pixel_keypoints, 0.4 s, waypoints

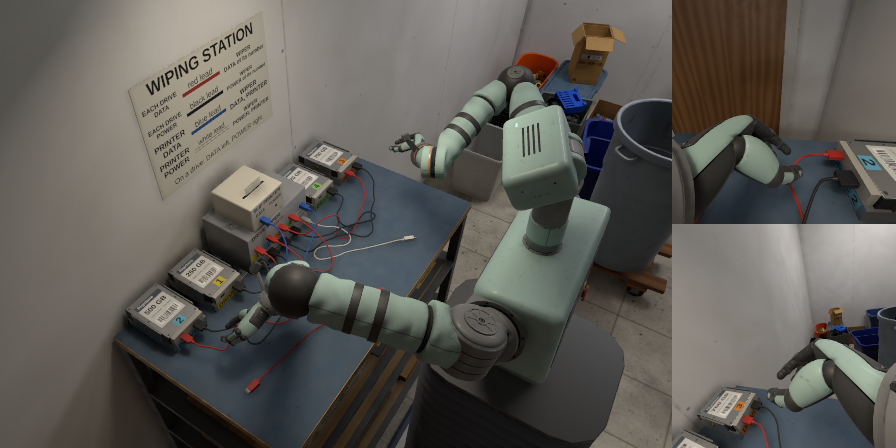R 161 -213 1466, -70 0 71, 57 -59 57, 7, tips 13 25 104, 13 54 105, 5 36 62. L -248 245 1230, -73 35 58, 21 -70 68, 10, tips 13 -23 105, 13 -55 106, 5 -37 62. Base. Camera 1132, 0 -70 -71

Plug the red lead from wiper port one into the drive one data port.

R595374500555386499562377502t500500500i500501500m500500500 L448626517411668486413681490t499501500i500500500m500500500 B500499500
